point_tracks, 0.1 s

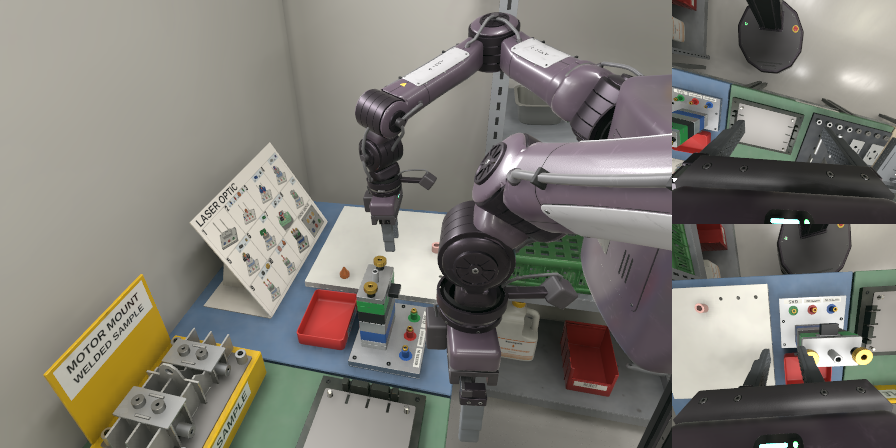R 119 32 985, 16 83 53, -25 56 -79, 38. L 152 192 551, 9 83 56, -12 56 -82, 110. Base. Camera 782, -9 -82 -56
0: (384.7, 189.2, 0.921)
1: (392.8, 230.3, 1.008)
2: (388.5, 246.4, 0.962)
10: (469.0, 311.2, 0.485)
11: (468.4, 434.9, 0.498)
12: (457.3, 341.6, 0.604)
base: (0.000, 0.000, 0.000)

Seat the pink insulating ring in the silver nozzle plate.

0: (389.1, 189.9, 0.946)
1: (396.9, 228.8, 1.035)
2: (399.2, 244.4, 0.987)
10: (469.0, 310.8, 0.485)
11: (468.4, 434.4, 0.498)
12: (457.3, 341.3, 0.604)
